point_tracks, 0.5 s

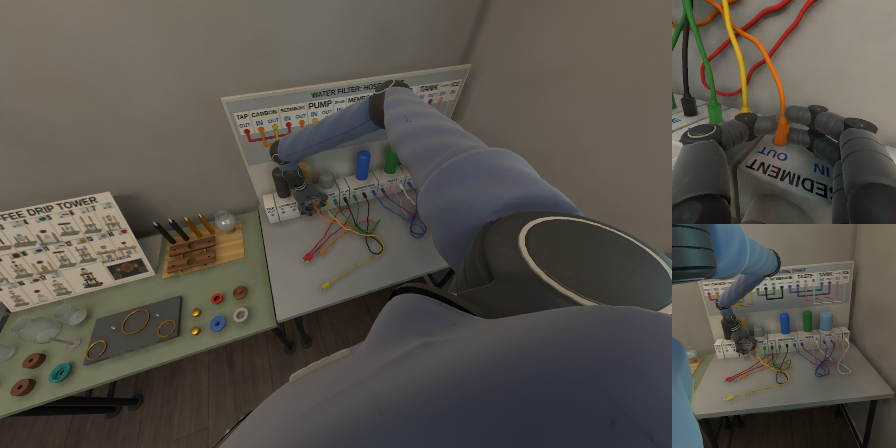R -96 -71 1139, 30 50 81, -89 46 4, 7, tips 0 -18 159, 15 10 160, -15 13 160. Base. Head -34 52. Camera 905, 0 -62 -79
0: (305.6, 193.7, 1.042)
1: (317.8, 207.3, 1.139)
2: (312.9, 209.8, 1.140)
3: (0.000, -0.018, 0.159)
4: (0.015, 0.010, 0.160)
5: (-0.015, 0.013, 0.160)
base: (0.000, 0.000, 0.000)
head: (-0.601, 0.901)

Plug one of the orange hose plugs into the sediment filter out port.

0: (305.3, 193.8, 1.041)
1: (319.6, 206.5, 1.137)
2: (310.8, 211.1, 1.139)
3: (0.000, -0.026, 0.159)
4: (0.015, 0.024, 0.160)
5: (-0.015, 0.027, 0.160)
base: (0.000, 0.000, 0.001)
